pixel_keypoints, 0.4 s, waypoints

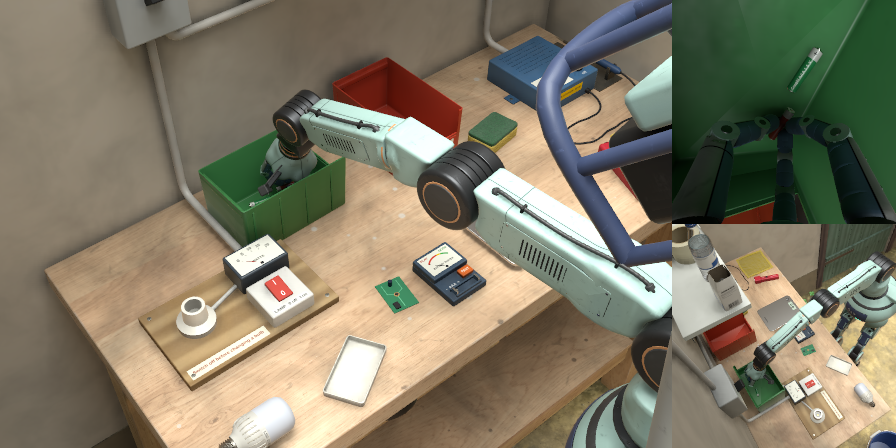R -99 -82 1665, -16 39 91, -45 -84 29, 7, tips 0 -15 145, 8 6 144, -7 6 144. Camera 2022, -4 -71 -71

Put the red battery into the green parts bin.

R456395501453449500445425502t500498501i507502502m492503503
